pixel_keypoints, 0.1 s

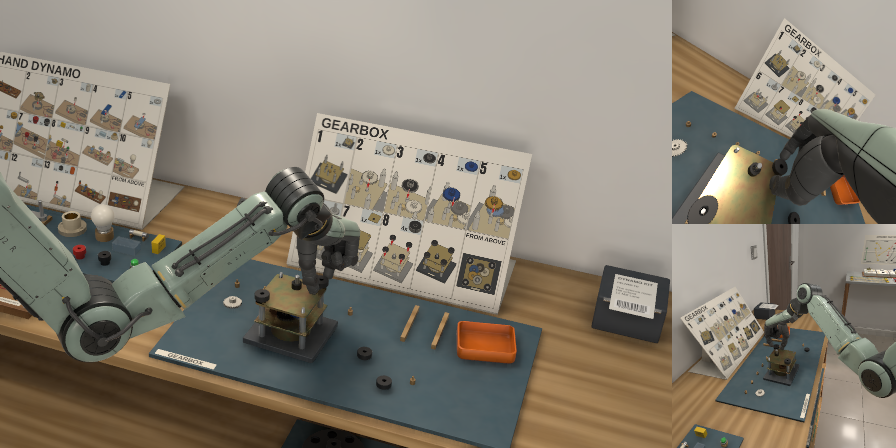R -25 92 1670, -5 84 54, 52 -44 73, 16, tips 19 32 148, 20 81 150, 8 52 88, -13 48 79. Camera 1944, 4 -85 -53

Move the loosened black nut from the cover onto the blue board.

R485489500476582502492571498t500500500i500499500m500500501r500500500
